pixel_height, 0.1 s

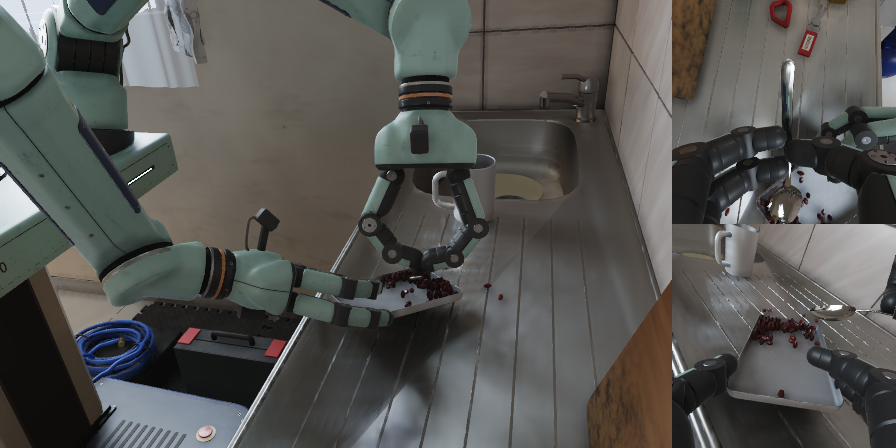R -21 423 602, 82 46 33, 48 -24 -85, 86, tips 0 -60 177, 15 32 177, -15 66 177. L 65 348 532, -9 91 -39, -99 -3 16, 0, tips 0 12 159, 15 -7 160, -15 -7 159. Camera 469, -5 47 88, 99 11 0

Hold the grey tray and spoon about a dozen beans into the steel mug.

R354292044509501503485t500522499i500500500m500464498 L419265119500504502501t500497498i500502500m500501499
